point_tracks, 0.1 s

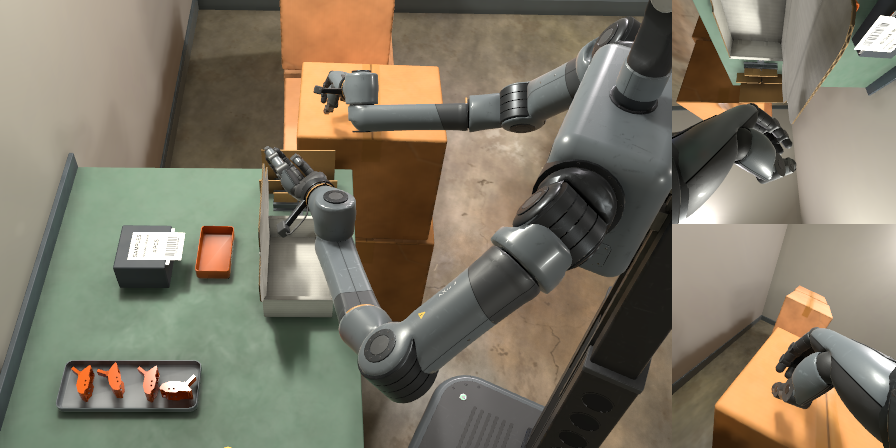R -21 -297 1811, -31 49 81, -1 -86 51, 15, tips 17 31 123, 25 62 125, 6 62 124, -13 40 66. L -123 -133 1432, -64 -74 21, -14 -16 -98, 15, tips 17 -31 124, 25 -63 125, 6 -63 125, -13 -40 67. Base. Camera 1332, 3 -64 -77
0: (342.2, 71.1, 1.713)
1: (326.7, 108.6, 1.802)
2: (326.7, 97.6, 1.820)
3: (0.017, 0.031, 0.123)
4: (0.025, 0.062, 0.125)
5: (0.006, 0.062, 0.124)
6: (-0.013, 0.040, 0.066)
10: (310.6, 200.1, 1.406)
11: (269.8, 152.8, 1.415)
12: (273.9, 157.4, 1.449)
13: (0.017, -0.031, 0.124)
14: (0.025, -0.063, 0.125)
15: (0.006, -0.063, 0.125)
16: (-0.013, -0.040, 0.067)
base: (0.000, 0.000, 0.000)

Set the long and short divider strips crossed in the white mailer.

0: (342.4, 70.9, 1.712)
1: (326.8, 108.4, 1.801)
2: (326.8, 97.3, 1.819)
3: (0.017, 0.030, 0.123)
5: (0.006, 0.063, 0.124)
10: (310.6, 200.0, 1.405)
11: (269.8, 152.7, 1.414)
12: (273.8, 157.3, 1.448)
13: (0.016, -0.031, 0.124)
14: (0.024, -0.063, 0.125)
16: (-0.013, -0.041, 0.067)
